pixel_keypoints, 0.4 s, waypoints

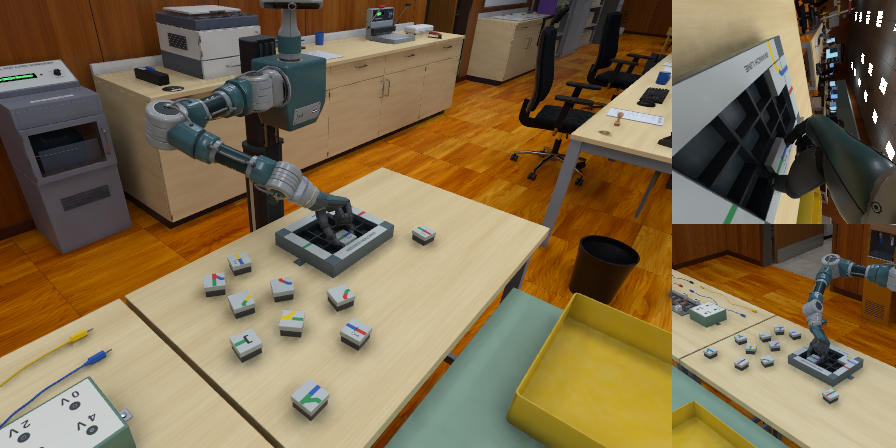R 21 32 1120, 45 89 10, 65 -40 65, 27, tips 16 17 124, 15 74 125, 6 45 63, -10 43 56, -22 42 51. Base. Camera 1515, 4 -85 -53

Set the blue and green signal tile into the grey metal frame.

R487458503503523507511515498t501520496i503482496m500500500r500500500l501499501 B500500500
